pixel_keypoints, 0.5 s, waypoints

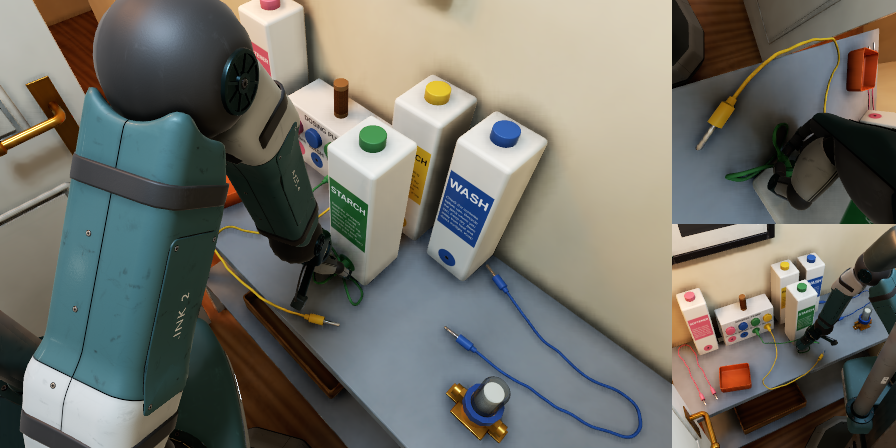R 11 88 840, 68 39 62, -59 -21 78, 4, tips 19 33 108, 18 59 111, 6 45 63. Base. Camera 760, -1 -60 -80

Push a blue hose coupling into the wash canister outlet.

R446547483497583489491578484t502525482i507473477m500500501 B500500500
